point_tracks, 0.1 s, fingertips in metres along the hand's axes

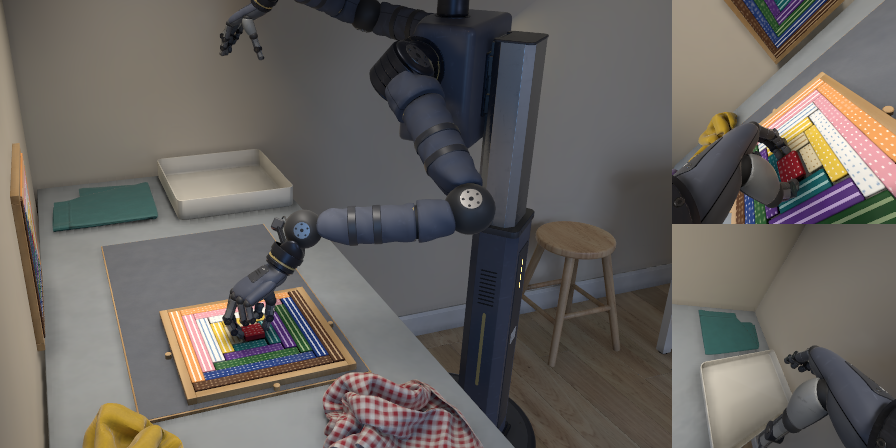R -248 -449 1936, -1 91 40, -88 -20 43, 96, tips 15 -12 123, 21 106 124, 4 106 125, -13 107 122, -28 104 102. L -163 200 1427, 0 93 38, 93 -14 35, 37, tips 15 -21 124, 24 -72 125, 6 -73 125, -10 -40 63, -21 -39 57. Base. Camera 804, 1 -91 -40
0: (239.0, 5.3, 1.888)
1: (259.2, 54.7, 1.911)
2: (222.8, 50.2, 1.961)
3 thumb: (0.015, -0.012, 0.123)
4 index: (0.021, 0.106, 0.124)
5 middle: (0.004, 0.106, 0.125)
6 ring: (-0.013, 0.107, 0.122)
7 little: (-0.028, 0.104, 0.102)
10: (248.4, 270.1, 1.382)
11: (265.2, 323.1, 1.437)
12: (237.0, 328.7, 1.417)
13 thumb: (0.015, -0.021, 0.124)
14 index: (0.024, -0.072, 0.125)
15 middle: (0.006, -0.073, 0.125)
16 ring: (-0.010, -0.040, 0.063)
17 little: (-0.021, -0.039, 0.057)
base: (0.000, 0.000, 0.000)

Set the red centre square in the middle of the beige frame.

0: (239.1, 5.3, 1.888)
1: (259.3, 54.7, 1.911)
2: (223.0, 50.2, 1.961)
10: (248.7, 271.2, 1.384)
11: (264.7, 324.3, 1.438)
12: (237.9, 329.6, 1.419)
13 thumb: (0.015, -0.022, 0.124)
14 index: (0.024, -0.071, 0.125)
15 middle: (0.006, -0.072, 0.125)
base: (0.000, 0.000, -0.001)
